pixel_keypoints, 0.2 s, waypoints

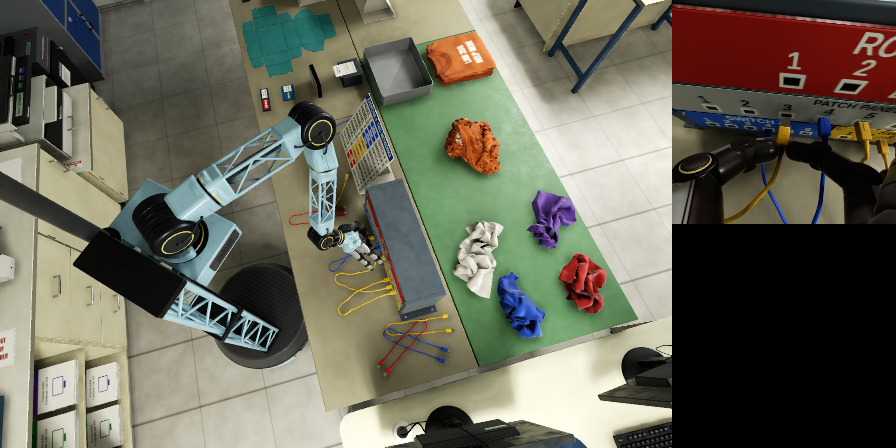R 138 63 1628, 70 6 71, 31 88 -37, 6, tips 0 -17 159, 30 126 156, 0 12 160, -30 124 157. Camera 1659, -5 -37 -93

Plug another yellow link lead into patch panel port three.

R512519500531518499532522501t500511493i500499500m500485491r500503497
